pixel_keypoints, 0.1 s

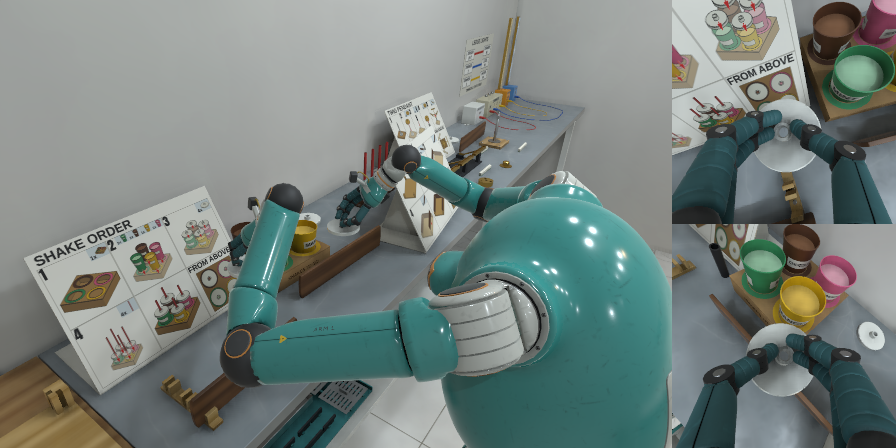R 20 -12 1209, -66 63 42, -14 -65 75, 11, tips 0 -15 145, 12 10 145, -12 17 147. L -204 74 1029, -45 49 74, 83 -9 56, 12, tips 0 15 145, 12 -10 144, -12 -18 147. Base. Camera 722, 0 -88 -48

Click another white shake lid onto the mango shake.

R534447499504494503503487497t500505498i500502500m500492497 L433488531424523530416524539t500494498i500500500m500507498 B500500500
